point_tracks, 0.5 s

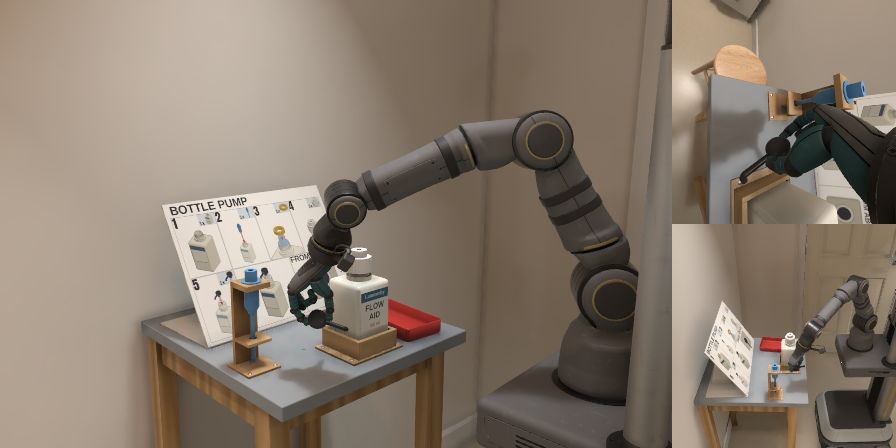R -32 162 1034, 29 88 38, -95 22 22, 16, tips 12 20 104, 13 60 105, 6 37 53. Base. Camera 1263, 0 -98 -20
0: (294.1, 257.2, 0.989)
1: (326.1, 314.5, 1.030)
2: (306.5, 318.4, 1.038)
3: (0.012, 0.020, 0.104)
4: (0.013, 0.060, 0.105)
5: (0.006, 0.037, 0.053)
base: (0.000, 0.000, 0.000)

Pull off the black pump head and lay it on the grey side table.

0: (289.2, 308.2, 0.983)
1: (320.4, 357.1, 1.041)
2: (309.4, 359.4, 1.045)
3: (0.015, 0.035, 0.100)
4: (0.015, 0.044, 0.101)
5: (0.005, 0.037, 0.053)
